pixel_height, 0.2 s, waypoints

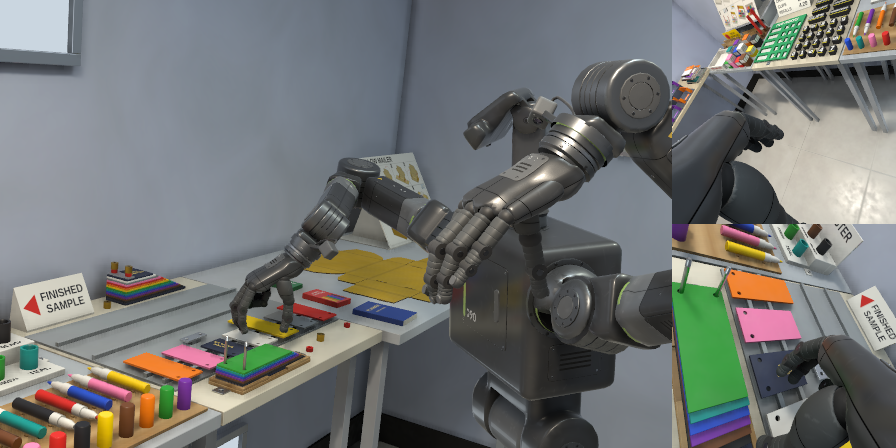R -87 495 1497, 0 100 0, -96 0 -28, 61, tips 15 9 125, 24 84 125, 6 85 126, -10 41 66, -22 39 60. L 169 201 793, 0 100 0, 95 0 31, 96, tips 15 12 123, 21 -106 124, 4 -106 125, -13 -107 122, -28 -104 102. Base. Camera 556, 2 19 98, 100 -10 0

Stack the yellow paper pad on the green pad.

R263320063500479500501t500500500i500499500m500499500r500500499l500500499 L487285355500500500500 B500500500
